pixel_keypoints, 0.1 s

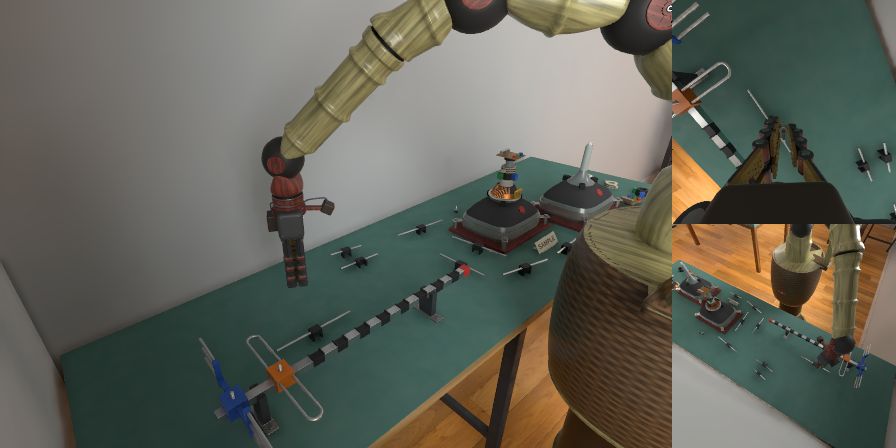R -88 117 899, 5 88 47, -13 -47 88, 13. Base. Camera 1432, -5 -88 -47

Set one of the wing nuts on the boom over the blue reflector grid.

R443526446450603451449592446 B500500500
